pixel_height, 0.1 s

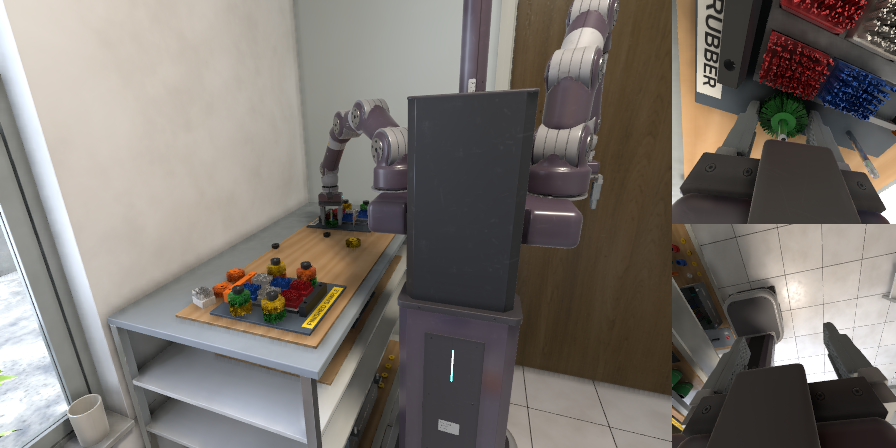R 674 303 1003, 0 100 0, 93 0 -38, 94. L -41 455 1419, -1 100 -1, 98 1 -20, 60. Base. Camera 494, -2 31 95, 100 5 0

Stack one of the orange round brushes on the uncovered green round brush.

R570202191 L331217054500500500500 B500500500
